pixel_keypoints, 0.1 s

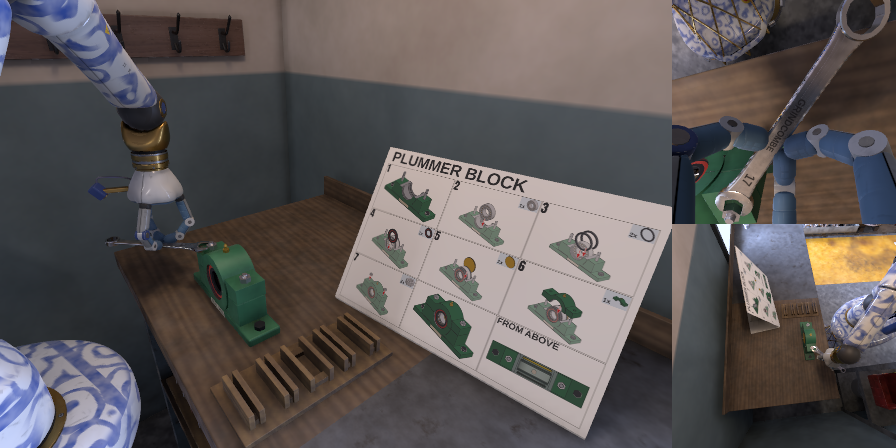R -330 38 731, -2 93 37, 10 -37 93, 10, tips 0 -22 133, 7 5 132, -7 4 133. Base. Camera 1292, 1 -90 -43

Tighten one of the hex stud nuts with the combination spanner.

R320438500327531506333525494t500504498i496497497m504497497
